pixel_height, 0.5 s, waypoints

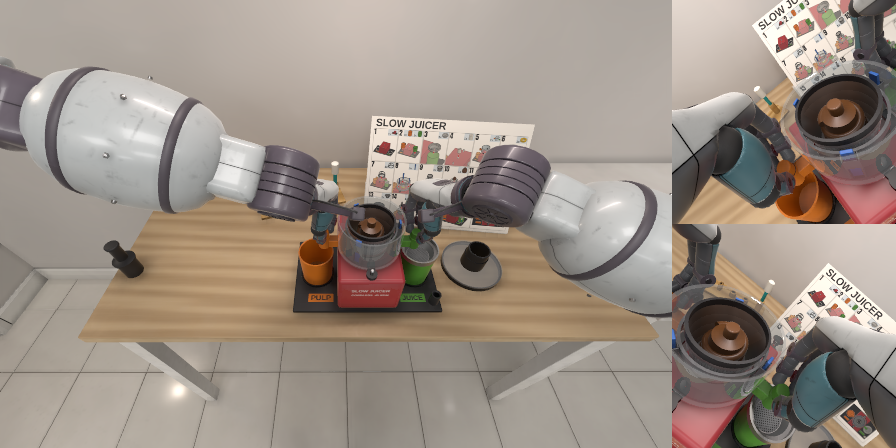R 177 466 401, 0 100 1, -18 -1 98, 8, tips 22 43 152, 34 75 154, 8 68 153. L -27 467 401, 0 100 0, -17 0 -99, 10, tips 20 -43 152, 33 -75 154, 8 -72 153. Base. Head 0 48. Camera 644, 0 74 67, 100 0 0

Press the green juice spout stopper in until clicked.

R418231177498500500492t503524491i497485495m500490495 L322231177498500500490t504475491i498513495m499513495 B500500500 E500500
